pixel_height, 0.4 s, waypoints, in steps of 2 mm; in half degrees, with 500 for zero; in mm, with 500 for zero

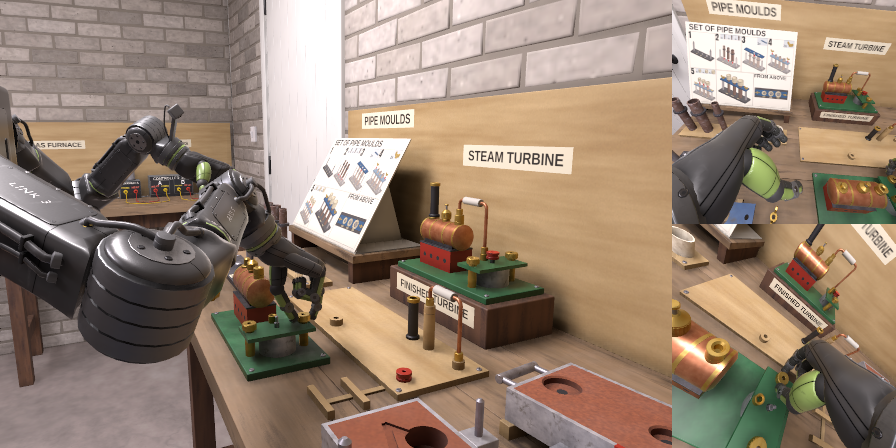R -62 281 738, 0 100 1, 90 -1 44, 3, tips 15 40 122, 15 72 125, 6 45 63, -10 43 56, -22 42 51. L -221 138 1005, 45 77 -46, -71 0 -71, 62, tips 15 -8 124, 21 -85 125, 4 -86 126, -13 -86 122, -28 -88 109. Camera 1196, 0 18 98, 100 1 0

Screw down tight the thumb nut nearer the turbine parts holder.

R296314457500500500523t500481502i500507501m500500507r500499506l500498505 L228202529t500500500i500500500m500499500r500499500l500501500
